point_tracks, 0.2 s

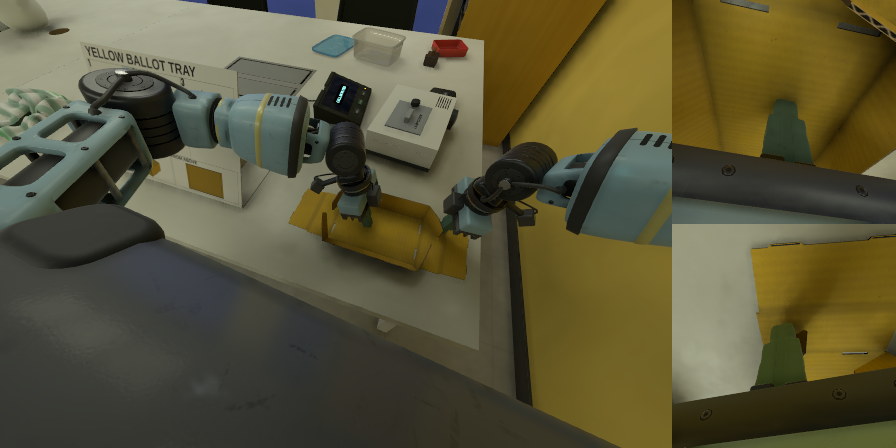R 251 9 527, -14 42 90, -20 87 -44, 0. L 77 -6 549, 29 60 75, 38 -79 48, 0. Camera 1227, 0 -53 -85
0: (477.6, 200.5, 0.420)
1: (441.5, 223.0, 0.532)
2: (441.6, 230.5, 0.523)
10: (355.6, 185.0, 0.459)
11: (367.5, 217.4, 0.553)
12: (365.0, 223.8, 0.544)

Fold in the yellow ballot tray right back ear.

0: (464.6, 201.7, 0.419)
1: (430.8, 226.3, 0.529)
2: (430.9, 233.7, 0.519)
10: (355.3, 188.9, 0.468)
11: (366.9, 220.5, 0.562)
12: (364.4, 226.8, 0.552)
